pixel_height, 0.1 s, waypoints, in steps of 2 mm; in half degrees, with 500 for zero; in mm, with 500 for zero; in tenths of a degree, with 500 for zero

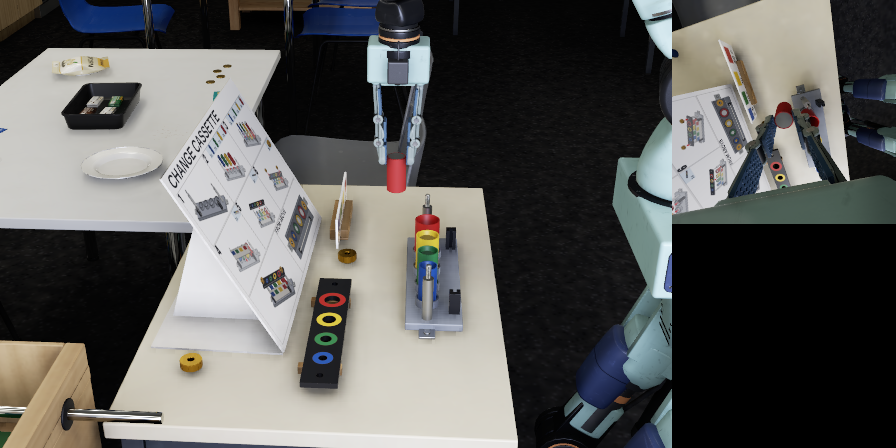R 90 573 1392, -1 100 2, 100 1 -8, 31. Base. Camera 1548, -1 45 89, 100 2 0

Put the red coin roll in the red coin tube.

R420164485499500499491 B500500500
